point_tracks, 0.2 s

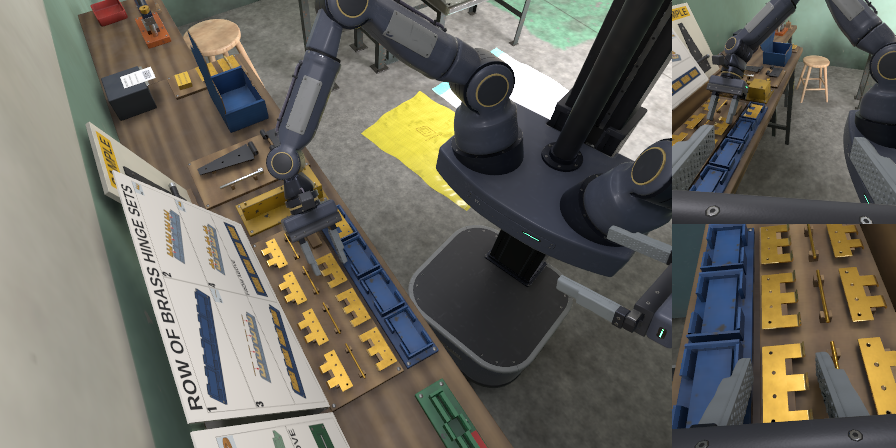R -14 81 900, 38 91 15, -89 41 -22, 50. L 342 48 580, -60 -42 68, 77 -53 36, 110. Base. Camera 824, -6 -57 -82
0: (305.5, 208.8, 0.882)
1: (343.2, 255.0, 0.907)
2: (313.0, 269.5, 0.892)
10: (698.7, 308.6, 0.498)
11: (619.3, 232.7, 0.603)
12: (564.4, 287.3, 0.556)
base: (0.000, 0.000, 0.000)

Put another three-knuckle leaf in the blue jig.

0: (306.3, 212.2, 0.893)
1: (343.8, 257.9, 0.917)
2: (313.9, 272.3, 0.901)
10: (698.8, 308.7, 0.498)
11: (619.3, 232.8, 0.603)
12: (564.5, 287.4, 0.556)
